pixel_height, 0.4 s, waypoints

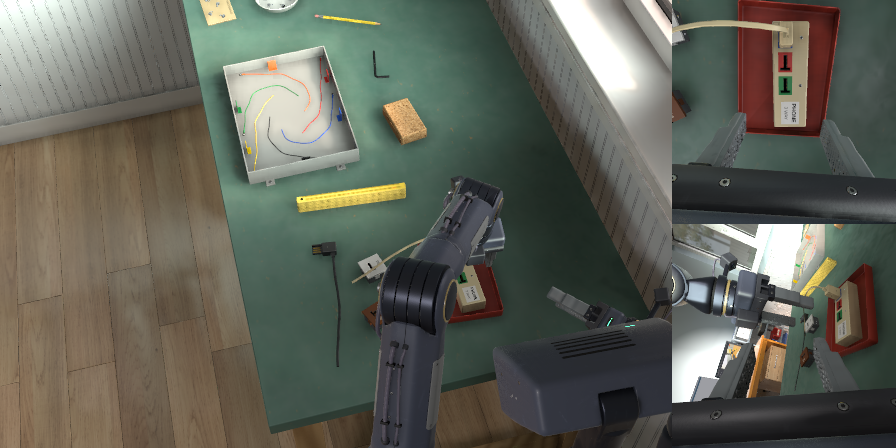R 304 1349 841, -75 12 65, 38 89 27, 55. L 157 1403 962, -1 99 14, 99 -1 12, 70. Camera 1533, -5 80 60, 100 6 0

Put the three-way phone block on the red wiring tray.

R559298183500500500500 L467260140499500500500
